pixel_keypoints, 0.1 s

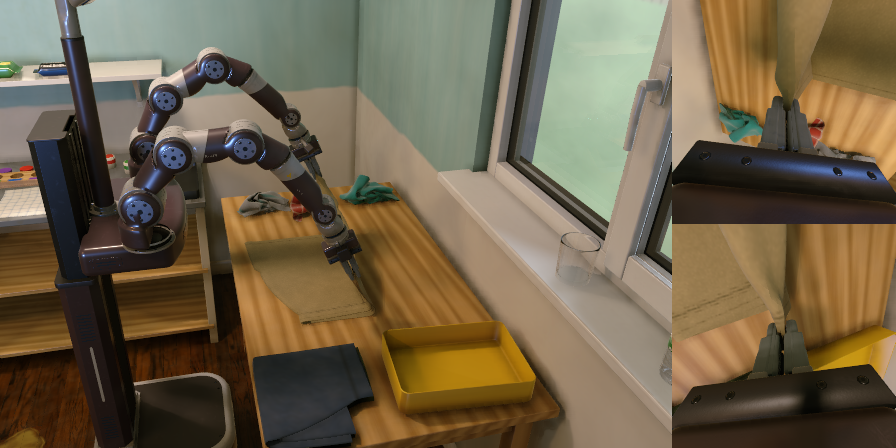R 50 136 1665, 37 78 51, 91 -41 -4, 9. L -63 -165 1973, 37 76 54, -91 41 5, 6. Base. Camera 1074, 1 -87 -49

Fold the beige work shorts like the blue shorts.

R493526500508577499515573499 L455384499466431499476424499 B500500500
